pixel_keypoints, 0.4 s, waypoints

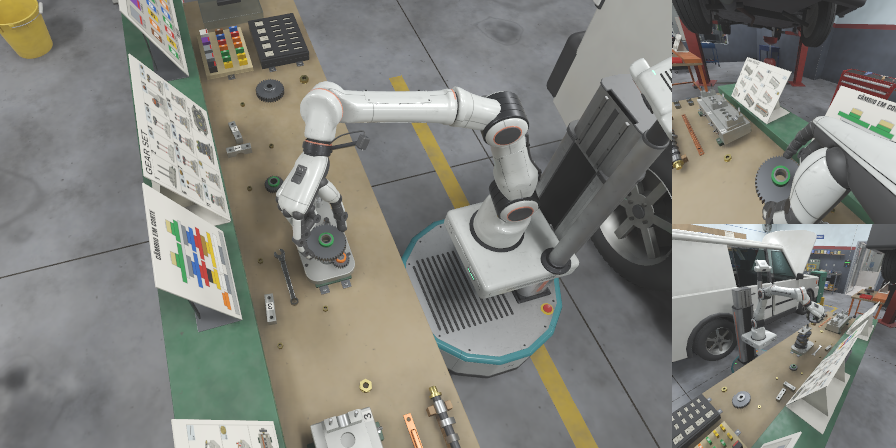R -25 33 1142, 31 75 58, -71 59 -38, 53, tips 21 15 177, 20 116 178, 9 64 89, -14 61 79, -31 59 72. Base. Camera 2060, 1 -52 -85

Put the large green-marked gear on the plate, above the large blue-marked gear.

R469415518496465514479488520t503532495i503468495m500500500r500500500l501500500 B500500500
